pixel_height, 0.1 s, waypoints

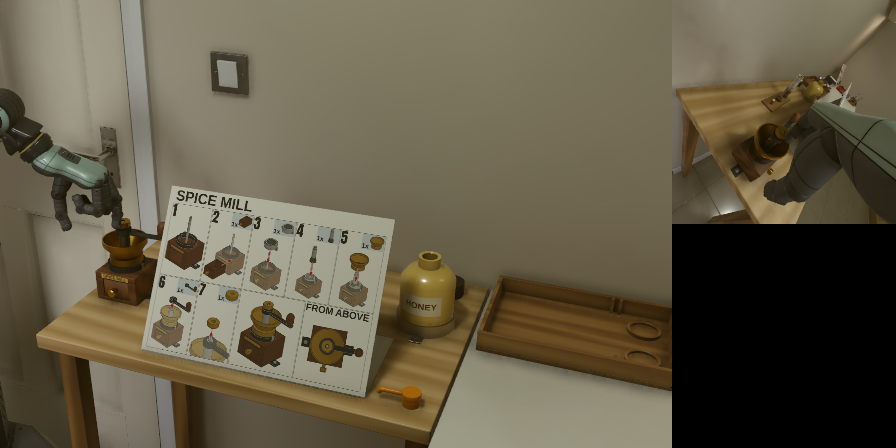R -461 682 1443, 4 100 0, 100 -4 5, 50, tips 19 9 149, 17 104 150, 8 52 90, -13 48 79. Base. Camera 848, 1 43 90, 100 -2 0

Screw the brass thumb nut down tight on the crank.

R098212164500500501498t501501500i503495500m500500499r500500500 B500500500
